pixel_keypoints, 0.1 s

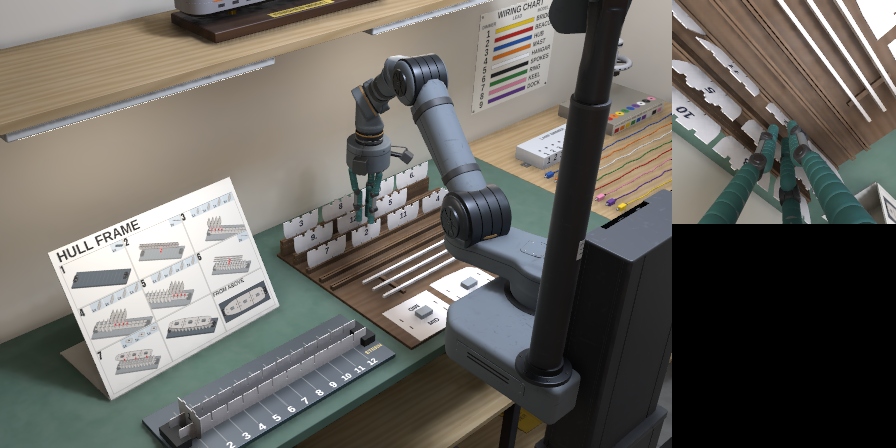R 71 -21 2000, -1 85 53, 66 41 -64, 18. Base. Camera 1125, 1 -85 -53

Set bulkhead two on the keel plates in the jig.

R531422501522483502535494500 B500500500
